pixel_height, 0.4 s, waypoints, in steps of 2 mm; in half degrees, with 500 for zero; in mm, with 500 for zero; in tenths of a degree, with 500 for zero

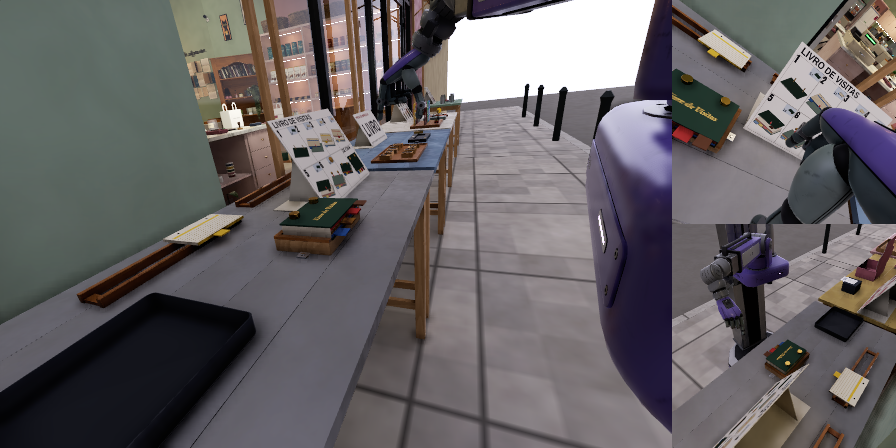R 141 56 751, 0 100 0, -84 0 54, 52, tips 15 -1 122, 16 95 121, 6 36 87, -9 32 79, -18 32 70. Base. Camera 1107, -5 39 92, 99 12 0

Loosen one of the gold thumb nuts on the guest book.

R354139504501489501478t501516486i500485486m500500500r500500499l501500500 B500500500
